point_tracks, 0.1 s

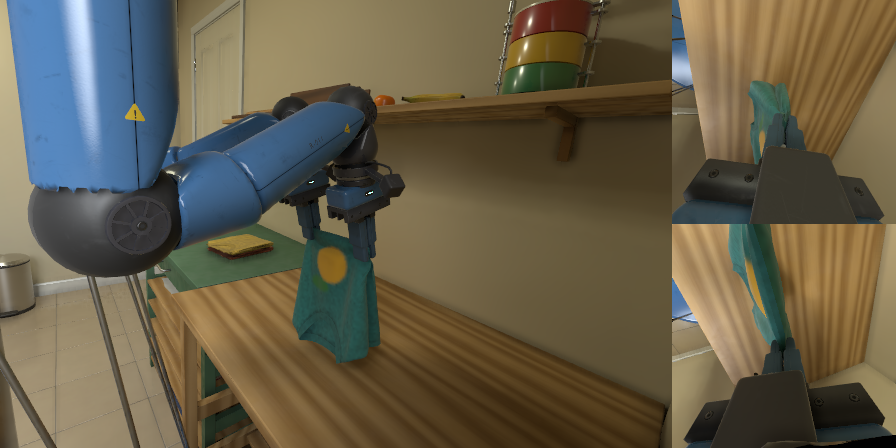R 48 47 535, 13 92 37, 75 -33 57, 7. L -51 15 647, 12 92 37, 75 -33 57, 7. Base. Camera 397, 8 -98 -21
0: (356.1, 182.3, 0.490)
1: (357.7, 253.3, 0.527)
2: (368.6, 247.3, 0.542)
10: (301.0, 173.7, 0.602)
11: (315.5, 228.3, 0.655)
12: (305.2, 232.7, 0.640)
base: (0.000, 0.000, 0.000)

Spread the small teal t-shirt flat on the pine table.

0: (353.0, 183.4, 0.472)
1: (355.6, 256.4, 0.510)
2: (366.5, 250.2, 0.525)
10: (296.2, 174.4, 0.585)
11: (312.1, 230.1, 0.637)
12: (302.1, 234.7, 0.623)
